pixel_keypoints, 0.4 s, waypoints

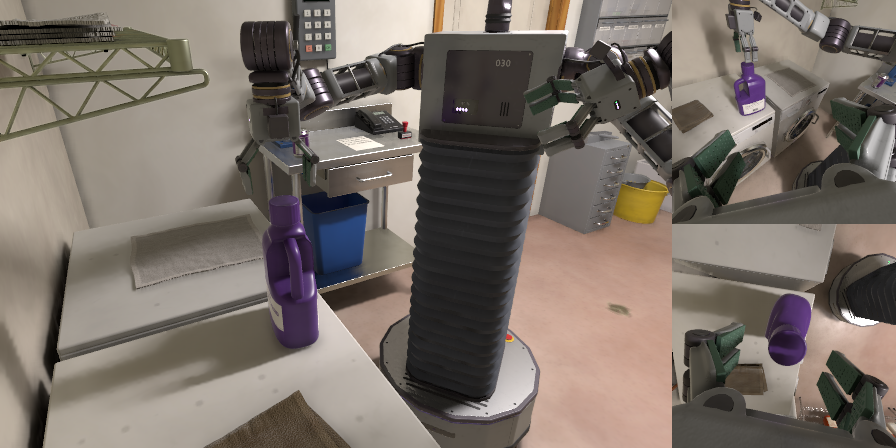R -104 -75 786, 2 90 44, 95 -15 26, 100. L 352 -178 765, -81 33 49, 11 -73 67, 112. Camera 1443, -2 -90 -43

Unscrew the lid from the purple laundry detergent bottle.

R445384529423483532475471524 L772300500
